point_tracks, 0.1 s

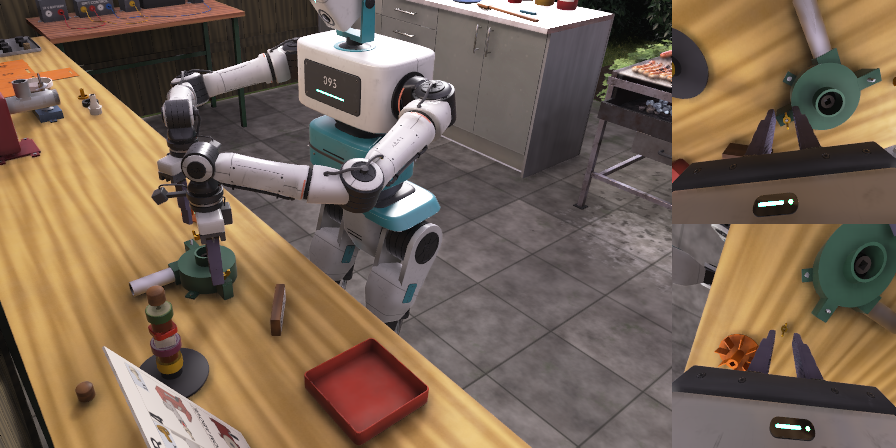R -346 -23 1396, 0 85 53, -53 45 -72, 32. L -252 103 1206, 0 84 53, -31 -51 80, 32. Base. Camera 792, 0 -85 -53
0: (186.2, 169.5, 1.332)
1: (200.3, 209.1, 1.415)
2: (185.1, 218.5, 1.377)
10: (208.5, 223.8, 1.142)
11: (213.6, 264.9, 1.227)
12: (217.0, 279.3, 1.185)
base: (0.000, 0.000, 0.000)

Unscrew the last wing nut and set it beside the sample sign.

0: (186.1, 169.6, 1.332)
1: (200.3, 209.2, 1.415)
2: (185.1, 218.5, 1.377)
10: (202.5, 228.4, 1.124)
11: (208.0, 269.8, 1.209)
12: (211.2, 284.6, 1.167)
